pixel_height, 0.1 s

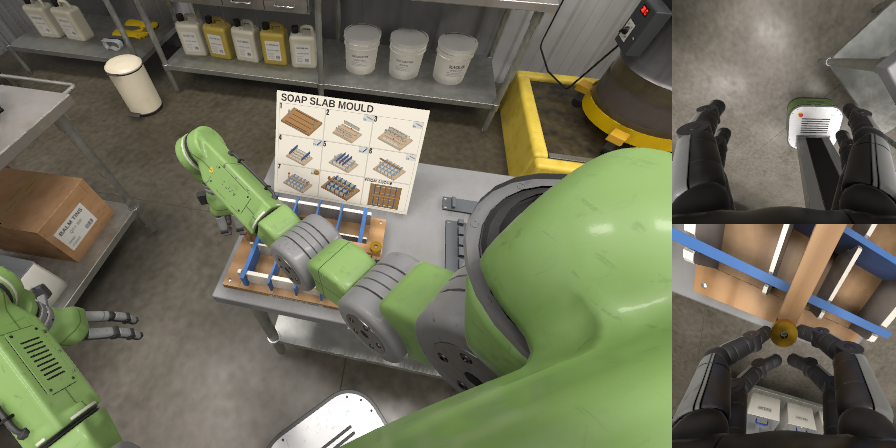R -260 684 473, 0 100 0, 23 0 -97, 25, tips 18 -20 147, 18 21 147, -18 11 144, -18 -11 144. L -467 646 153, 0 100 0, 84 0 55, 126, tips 18 74 147, 18 -74 147, -18 -74 147, -18 74 147. Base. Head -33 55. Camera 773, 0 82 57, 100 0 0

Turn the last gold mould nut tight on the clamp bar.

R235221090500538501485t500504499i500493499m500503501r500496501 L094347128 B500500500
